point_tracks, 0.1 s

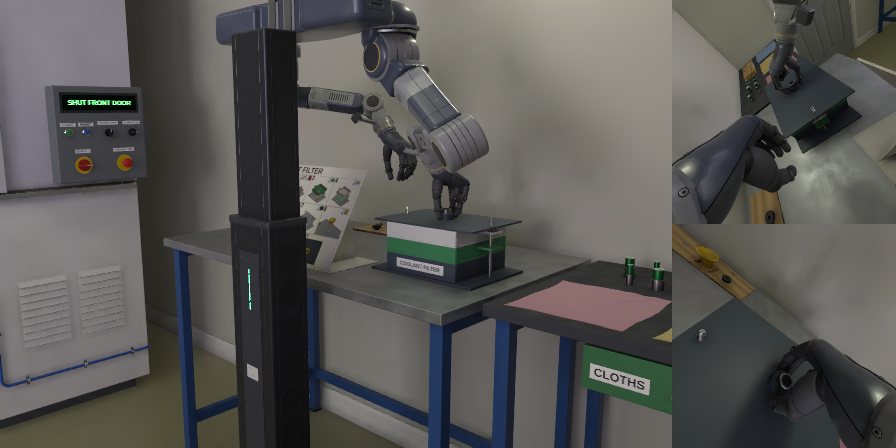R 289 -28 1615, 1 99 17, 74 -13 66, 38, tips 15 21 124, 23 76 126, 6 72 125, -10 41 59, -21 40 53. L 178 -143 1840, -2 99 14, -67 -12 73, 21, tips 15 -29 124, 21 -64 125, 4 -65 125, -12 -65 121, -27 -67 109. Base. Camera 1270, -1 -99 -17
0: (446.4, 166.4, 1.594)
1: (438.8, 213.7, 1.596)
2: (452.4, 211.1, 1.634)
3: (0.015, 0.021, 0.124)
4: (0.023, 0.076, 0.126)
5: (0.006, 0.072, 0.125)
6: (-0.010, 0.041, 0.059)
7: (-0.021, 0.040, 0.053)
10: (396.0, 134.3, 1.823)
11: (389.7, 174.6, 1.855)
12: (399.8, 175.4, 1.825)
13: (0.015, -0.029, 0.124)
14: (0.021, -0.064, 0.125)
15: (0.004, -0.065, 0.125)
16: (-0.012, -0.065, 0.121)
17: (-0.027, -0.067, 0.109)
base: (0.000, 0.000, 0.000)

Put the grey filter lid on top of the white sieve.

0: (446.6, 160.6, 1.592)
1: (439.2, 207.9, 1.594)
2: (452.5, 205.5, 1.632)
3: (0.015, 0.023, 0.124)
5: (0.006, 0.071, 0.125)
6: (-0.010, 0.041, 0.061)
7: (-0.021, 0.040, 0.055)
10: (396.1, 134.3, 1.823)
11: (389.8, 174.6, 1.855)
12: (399.9, 175.4, 1.825)
